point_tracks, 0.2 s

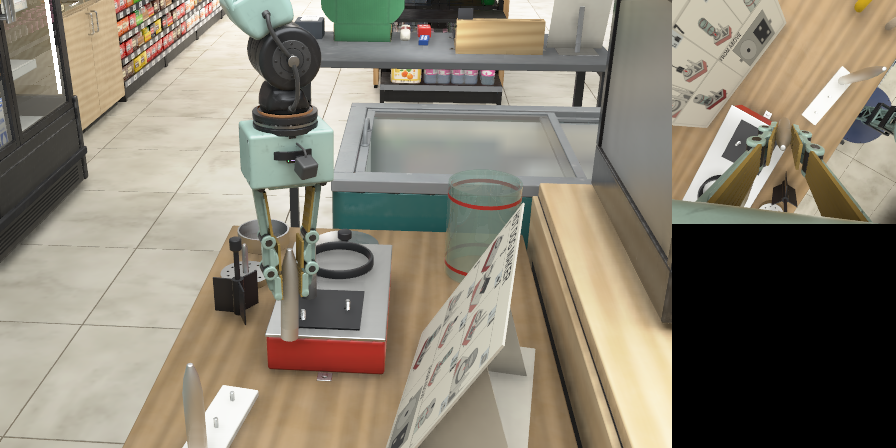R -70 83 1241, 0 92 40, -96 11 -26, 26. Camera 774, -1 -91 -41
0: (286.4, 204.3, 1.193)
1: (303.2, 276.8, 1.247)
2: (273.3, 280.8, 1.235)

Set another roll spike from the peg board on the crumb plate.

0: (299.3, 195.1, 1.209)
1: (307.1, 267.3, 1.262)
2: (295.1, 270.0, 1.254)
